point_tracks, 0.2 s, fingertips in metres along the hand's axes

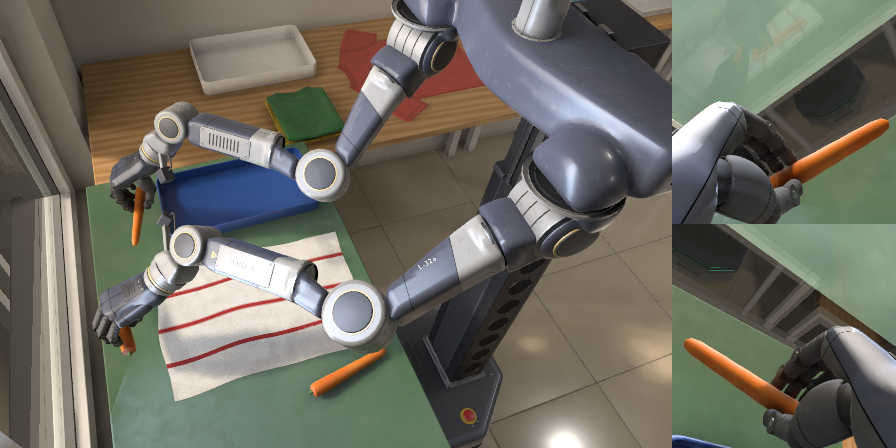R -426 -42 1148, -8 63 77, -98 9 -17, 16, tips 16 30 124, 21 61 126, 4 61 125, -13 61 121, -28 57 109. L -382 180 964, -25 68 69, 88 -14 46, 14, tips 16 -35 123, 21 -63 125, 4 -65 125, -13 -65 122, -28 -63 109. Base. Camera 1791, 5 -63 -78
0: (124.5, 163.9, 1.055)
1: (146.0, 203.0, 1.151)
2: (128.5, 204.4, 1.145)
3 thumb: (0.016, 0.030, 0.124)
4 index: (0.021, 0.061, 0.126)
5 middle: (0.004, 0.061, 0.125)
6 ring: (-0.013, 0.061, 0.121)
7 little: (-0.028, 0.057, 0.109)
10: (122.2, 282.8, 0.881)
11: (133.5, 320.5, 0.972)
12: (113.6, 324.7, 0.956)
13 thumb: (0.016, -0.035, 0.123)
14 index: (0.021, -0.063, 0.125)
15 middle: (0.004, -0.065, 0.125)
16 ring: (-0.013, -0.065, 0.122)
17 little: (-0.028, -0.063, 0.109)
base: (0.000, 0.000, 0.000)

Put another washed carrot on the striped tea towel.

0: (123.5, 161.3, 1.049)
1: (141.8, 201.2, 1.144)
2: (131.3, 202.0, 1.140)
3 thumb: (0.016, 0.044, 0.120)
4 index: (0.020, 0.052, 0.123)
5 middle: (0.004, 0.059, 0.124)
6 ring: (-0.013, 0.059, 0.121)
7 little: (-0.028, 0.058, 0.109)
10: (121.3, 280.4, 0.876)
11: (128.8, 319.4, 0.963)
12: (116.9, 321.9, 0.954)
13 thumb: (0.016, -0.044, 0.121)
14 index: (0.021, -0.058, 0.124)
15 middle: (0.004, -0.061, 0.124)
16 ring: (-0.012, -0.064, 0.121)
17 little: (-0.028, -0.061, 0.109)
